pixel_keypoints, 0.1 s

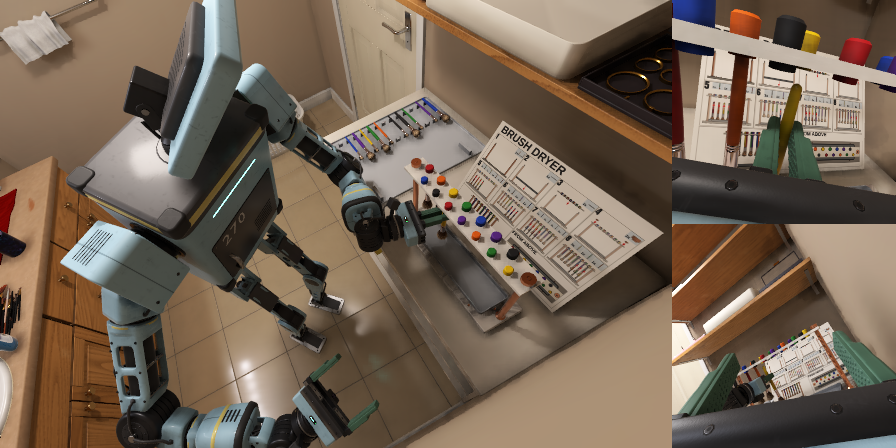R 34 311 621, 67 -70 -26, 66 71 -25, 99. L 287 -28 830, 96 -27 -6, 19 81 -56, 11. Base. Camera 906, -20 -53 -82

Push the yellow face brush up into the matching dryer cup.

R477785500 L569499499614485503612476496 B500500500
